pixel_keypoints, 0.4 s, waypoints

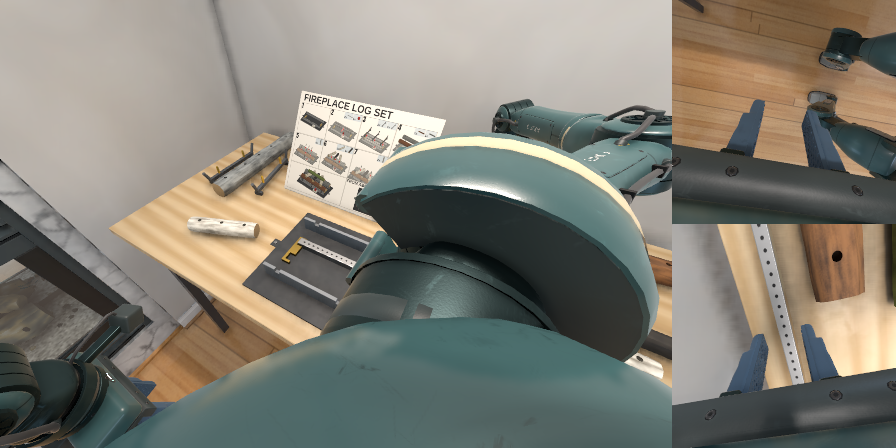R 453 -105 714, 24 67 71, -49 71 -50, 36. L -260 253 360, 9 57 81, 86 37 -35, 40. Base. Head -59 46. Camera 525, 0 -70 -72

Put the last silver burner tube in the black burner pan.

R655417581648456570645474573 L242760499332780499307742499 B500500500 E501500
